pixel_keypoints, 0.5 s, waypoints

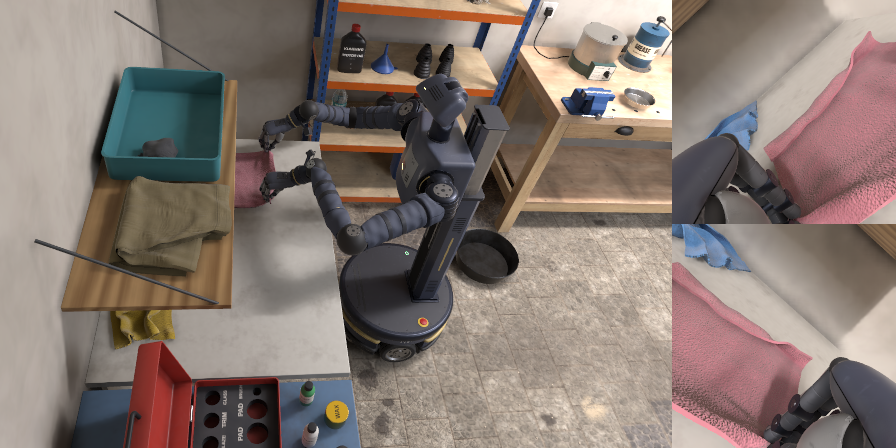R -265 -292 2060, -38 67 63, -89 -8 -45, 0, tips 14 38 126, 22 51 126, 4 53 126, -13 47 122, -27 49 110. L -238 -106 1896, -39 61 69, 92 30 26, 0, tips 14 -37 125, 19 -52 126, 5 -50 125, -12 -46 122, -28 -49 109. Base. Camera 2204, 13 -67 -73

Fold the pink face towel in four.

R442331480t503528489i498485494m501492496r500501500l500501500 L444402478t503476491i501515494m500505498r500500500l500500500 B500500500
